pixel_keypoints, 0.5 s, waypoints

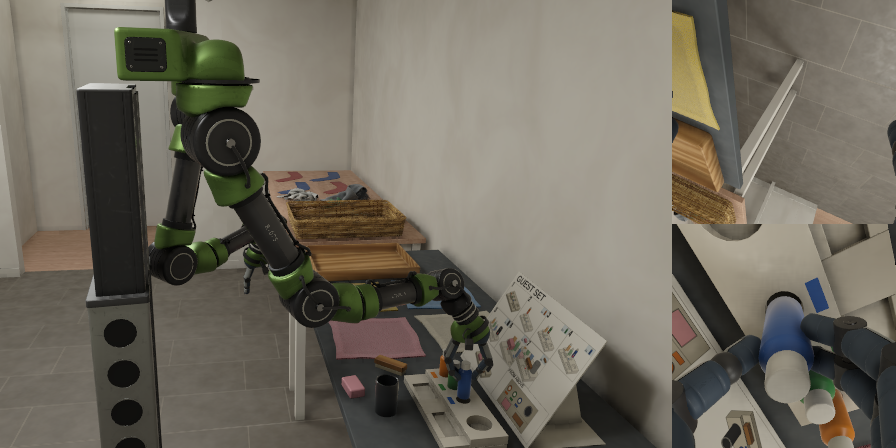R 315 361 1394, -2 96 27, -99 -7 14, 23, tips 0 -21 145, 12 19 146, -12 20 147. L -213 181 1820, 20 73 65, -93 35 -11, 126, tips 0 75 145, 12 -74 147, -12 -74 147. Base. Camera 1632, 3 -96 -28

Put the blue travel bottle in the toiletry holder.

R631664504633732505622730504t500513496i500491497m500488496 L422545500
